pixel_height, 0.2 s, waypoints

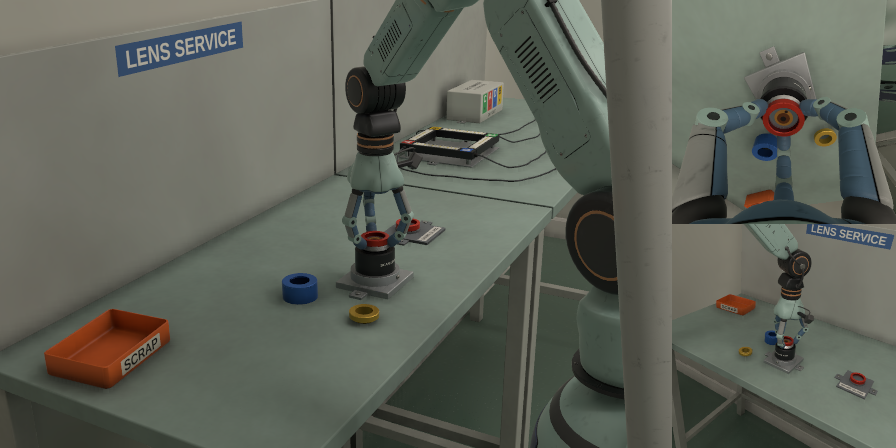R 55 505 1274, 0 100 1, 16 1 -99, 41, tips 0 -29 146, 24 14 146, -25 14 146. Base. Camera 590, -1 35 94, 100 2 0

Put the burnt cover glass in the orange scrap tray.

R374232092500500500485t500510497i487493496m513492495
